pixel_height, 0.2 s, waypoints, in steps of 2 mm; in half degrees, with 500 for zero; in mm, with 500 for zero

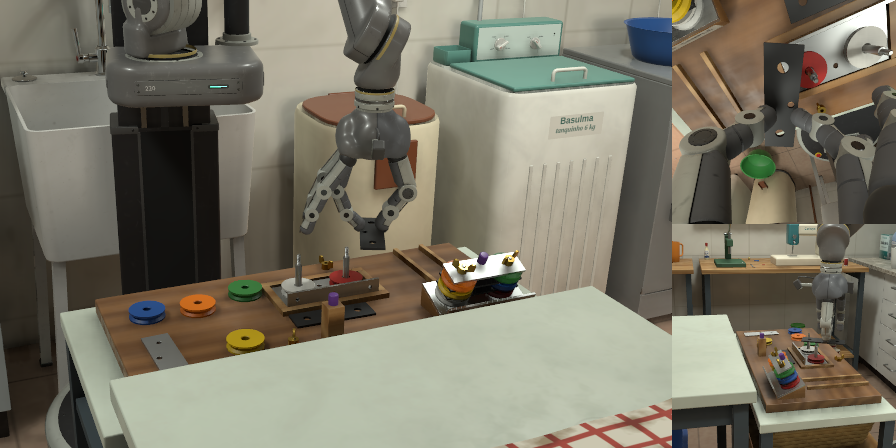R 67 509 1309, 0 100 0, -100 0 1, 14, tips 0 -20 176, 30 97 176, 0 18 178, -30 96 176. Camera 1439, 1 37 93, 100 -3 0

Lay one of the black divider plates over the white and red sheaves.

R359219465501531501486t500512495i500498500m500482492r500499500
